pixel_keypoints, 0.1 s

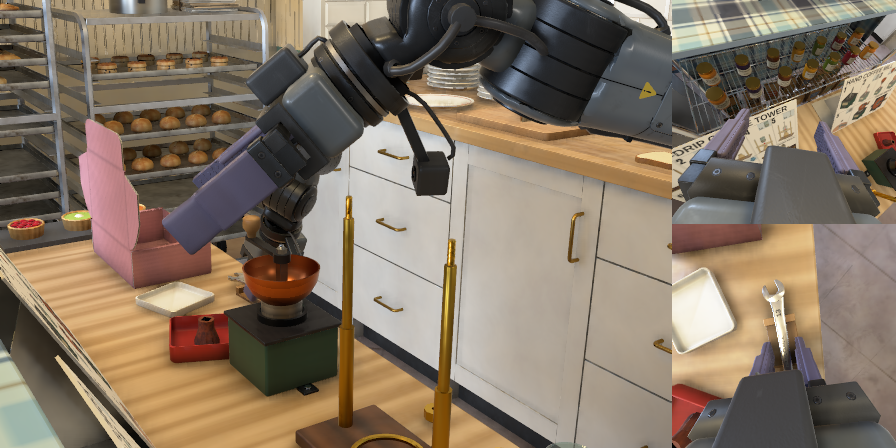R -129 111 1414, -27 76 59, 79 -17 59, 32. L -90 -14 564, -77 60 21, 2 -30 95, 94. Base. Camera 564, 1 -95 -31

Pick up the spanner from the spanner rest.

R441518499420596507430592493 L503303500 B500500500
